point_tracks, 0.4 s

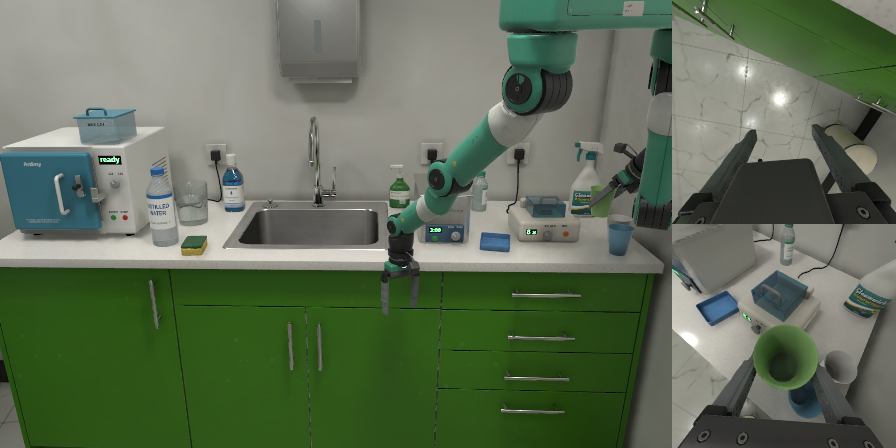R 780 -68 1643, -30 52 80, 88 -18 44, 62. L 178 231 1565, 2 94 33, 91 -15 38, 80. Base. Camera 1566, -2 -94 -33
0: (629.3, 176.1, 1.546)
1: (590.5, 202.2, 1.624)
2: (609.2, 197.8, 1.661)
10: (399.4, 266.1, 1.526)
11: (413.9, 301.8, 1.584)
12: (382.9, 309.2, 1.546)
base: (0.000, 0.000, 0.000)

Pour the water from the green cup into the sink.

0: (633.1, 179.7, 1.506)
1: (593.0, 206.6, 1.581)
2: (610.6, 201.8, 1.619)
10: (399.4, 266.2, 1.526)
11: (413.8, 301.7, 1.585)
12: (382.9, 309.2, 1.546)
